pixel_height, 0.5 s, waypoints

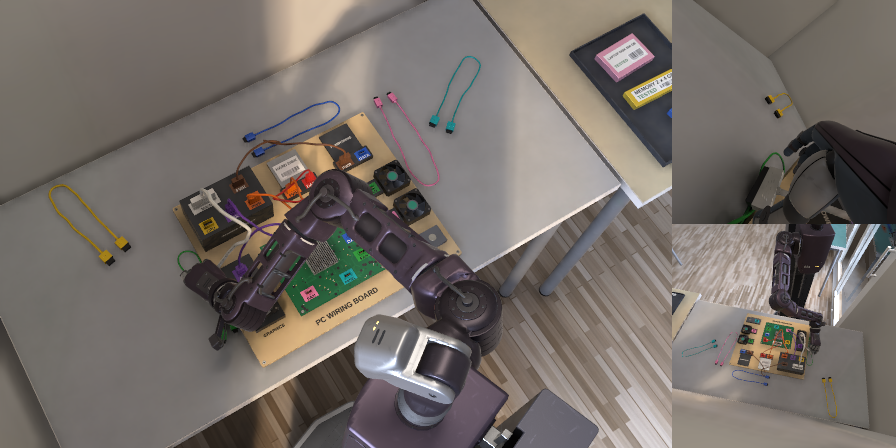R -206 1532 532, -4 95 31, -82 -21 54, 44, tips 12 0 104, 13 78 105, 5 37 63, -8 34 55, -18 33 50. Base. Camera 1583, 3 92 40, 100 -3 0

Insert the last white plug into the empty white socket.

R208280031498499501501t500500500i500500500m500500500r500500499l500500500 B500500500
